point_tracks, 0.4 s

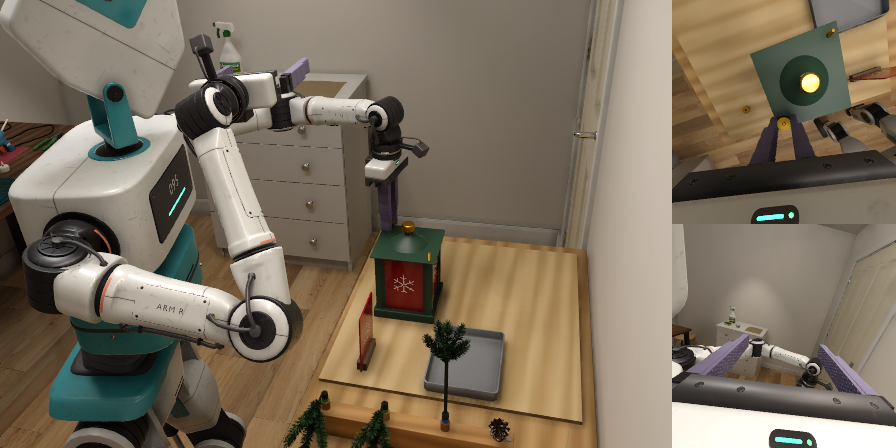R -121 -265 1103, 23 -44 87, 96 -2 -27, 128. L 121 -5 1455, 7 86 50, -46 48 -75, 22. Base. Camera 924, -7 -86 -50
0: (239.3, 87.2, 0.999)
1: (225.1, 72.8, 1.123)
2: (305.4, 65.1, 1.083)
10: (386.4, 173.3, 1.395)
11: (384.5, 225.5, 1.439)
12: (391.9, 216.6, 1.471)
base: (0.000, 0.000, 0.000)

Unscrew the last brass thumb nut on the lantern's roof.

0: (239.2, 87.2, 0.999)
1: (225.0, 72.8, 1.123)
2: (305.4, 65.0, 1.083)
10: (386.4, 173.0, 1.394)
11: (390.5, 222.5, 1.446)
12: (385.9, 218.7, 1.462)
